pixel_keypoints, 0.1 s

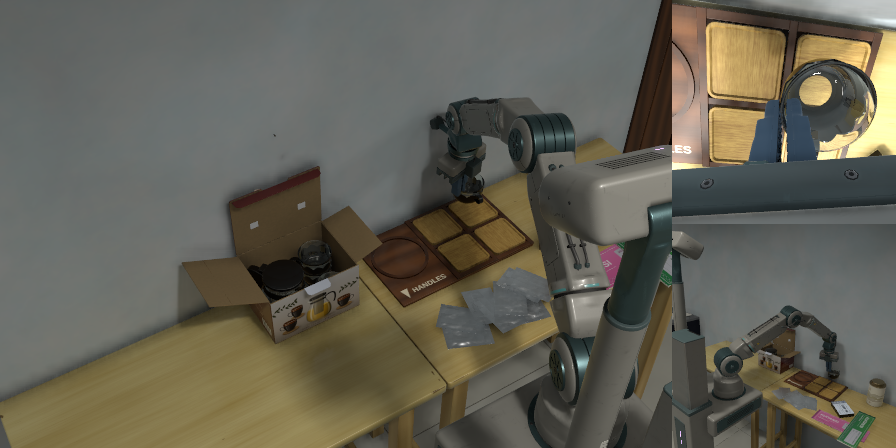R 279 -81 1996, 3 64 77, 73 -54 42, 4. Base. Camera 2214, -3 -72 -70

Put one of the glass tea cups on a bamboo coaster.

R632395512625452512629446510 B500500500
